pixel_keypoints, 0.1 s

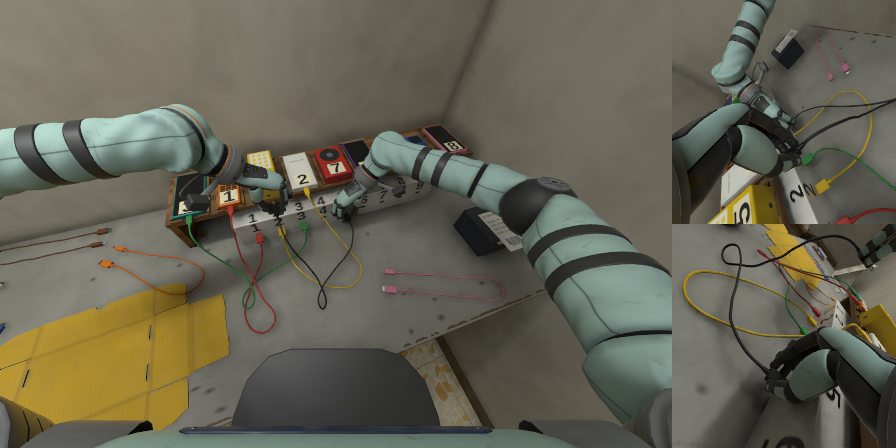R 30 -20 622, -1 59 81, -93 30 -22, 12, tips 14 26 104, 21 49 106, 5 50 105. L -124 -32 462, -1 59 81, -93 29 -22, 6, tips 13 -29 104, 20 -47 106, 5 -47 105. Base. Head 0 48. Camera 534, 0 -59 -81

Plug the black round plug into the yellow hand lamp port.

R512440501513485499506488503t502521492i497489496m499492497 L424405500435477502444474499t503482493i498509497m499508496
